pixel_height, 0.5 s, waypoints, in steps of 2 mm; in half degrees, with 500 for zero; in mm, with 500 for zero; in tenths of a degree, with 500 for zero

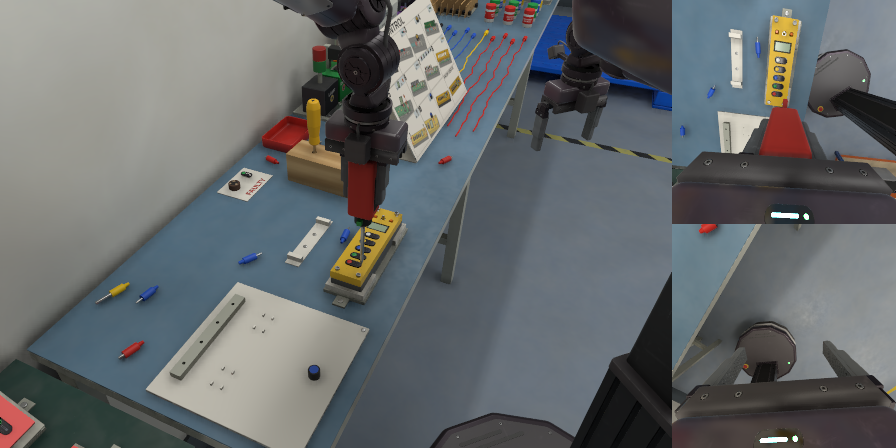R 445 558 956, 0 100 0, 94 0 33, 110. L 39 496 694, 0 100 -1, 92 0 -39, 42. Base. Camera 1493, -1 63 78, 100 1 0

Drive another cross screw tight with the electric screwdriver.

R561137467500500500500 L389153502500507500490 B500500500
